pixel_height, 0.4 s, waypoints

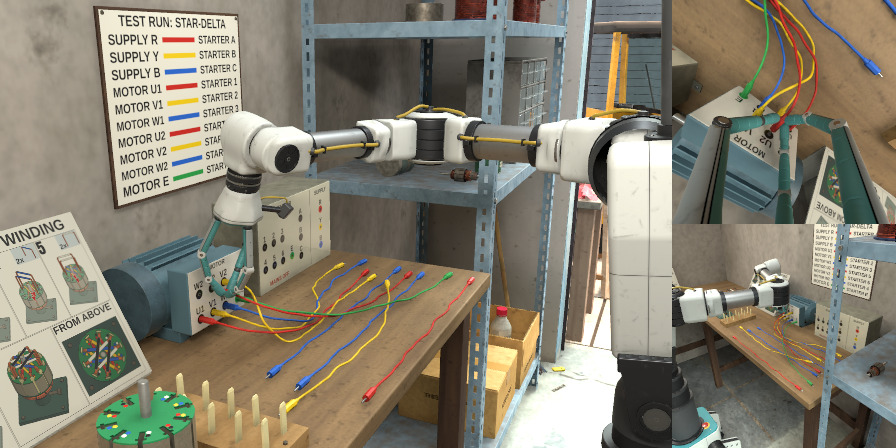R -204 433 1111, -20 97 11, -33 4 -94, 6, tips 0 -14 198, 6 4 197, -6 4 198. Base. Camera 533, 0 27 96, 100 1 0

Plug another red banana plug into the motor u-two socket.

R222287105500500500497t501520492i490486494m503487496 B500500500
